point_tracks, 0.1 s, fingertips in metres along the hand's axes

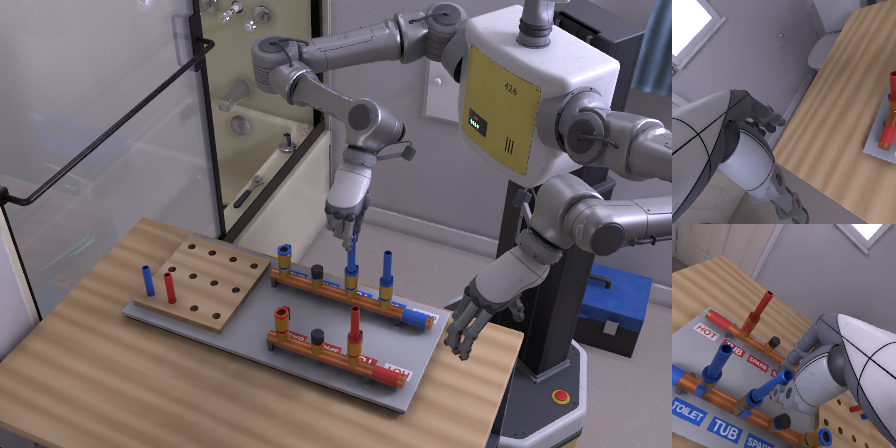R 28 32 1566, -1 79 61, -43 55 -72, 3, tips 16 37 134, 18 64 135, 7 49 67, -11 47 60. L 230 157 1251, 0 76 65, 86 -34 39, 104, tips 9 10 133, 25 -112 135, 6 -113 135, -11 -113 131. Base. Camera 1230, 0 -76 -64
0: (351.3, 189.0, 1.492)
1: (352.1, 236.4, 1.574)
2: (347.2, 243.1, 1.558)
3 thumb: (0.016, 0.037, 0.134)
4 index: (0.018, 0.064, 0.135)
5 middle: (0.007, 0.049, 0.067)
6 ring: (-0.011, 0.047, 0.060)
10: (494.1, 268.6, 1.173)
11: (515.4, 310.0, 1.275)
12: (452.4, 341.1, 1.227)
13 thumb: (0.009, 0.010, 0.133)
14 index: (0.025, -0.112, 0.135)
15 middle: (0.006, -0.113, 0.135)
16 ring: (-0.011, -0.113, 0.131)
base: (0.000, 0.000, 0.000)

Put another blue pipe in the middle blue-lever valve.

0: (351.2, 191.6, 1.496)
1: (351.7, 239.1, 1.577)
2: (347.5, 245.0, 1.563)
3 thumb: (0.019, 0.054, 0.128)
4 index: (0.020, 0.047, 0.129)
10: (493.9, 268.4, 1.173)
11: (515.2, 309.8, 1.275)
12: (452.2, 340.9, 1.227)
